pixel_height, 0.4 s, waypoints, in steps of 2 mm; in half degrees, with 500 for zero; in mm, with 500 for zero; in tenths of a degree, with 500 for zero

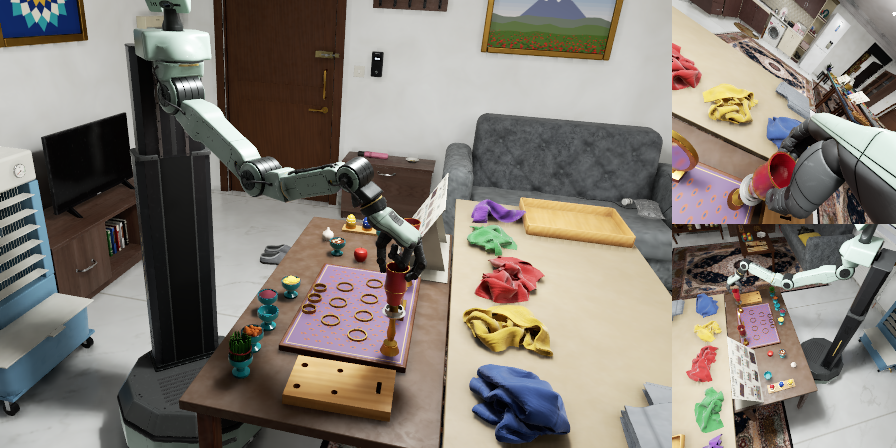R 182 600 1150, 0 100 0, 92 1 -40, 48, tips 20 20 149, 31 88 150, 8 87 150, -13 52 68. Base. Camera 1642, 2 39 92, 100 -5 0

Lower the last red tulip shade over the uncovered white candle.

R397270519499500499486t500516498i499492499m500492498r500499501 B500500500
